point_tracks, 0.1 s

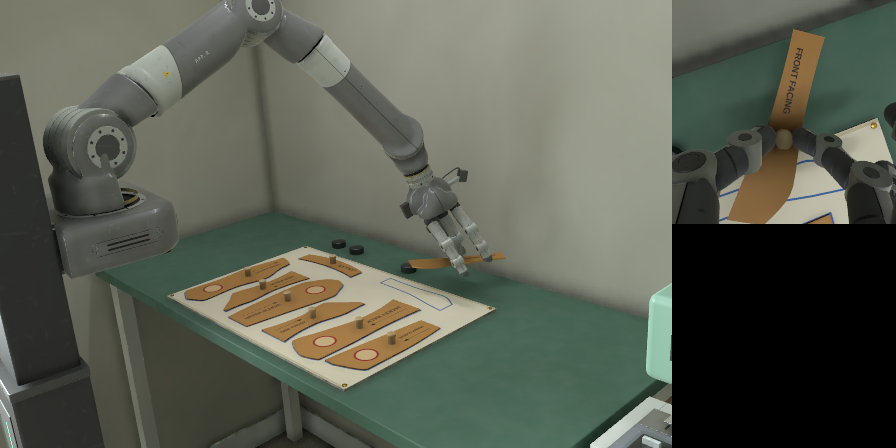R 256 56 1610, 43 83 35, 30 23 -93, 13, tips 0 -19 176, 30 97 175, 0 17 178, -30 101 174. Base. Camera 660, -8 -95 -31
0: (430.6, 202.4, 1.569)
1: (448.5, 246.5, 1.626)
2: (455.2, 250.4, 1.595)
3: (0.000, -0.019, 0.176)
4: (0.030, 0.097, 0.175)
5: (0.000, 0.017, 0.178)
6: (-0.030, 0.101, 0.174)
base: (0.000, 0.000, 0.000)

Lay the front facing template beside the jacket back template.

0: (429.1, 203.8, 1.559)
1: (445.6, 248.2, 1.617)
2: (451.3, 250.2, 1.600)
3: (0.000, -0.014, 0.174)
5: (0.000, 0.009, 0.175)
6: (-0.030, 0.098, 0.175)
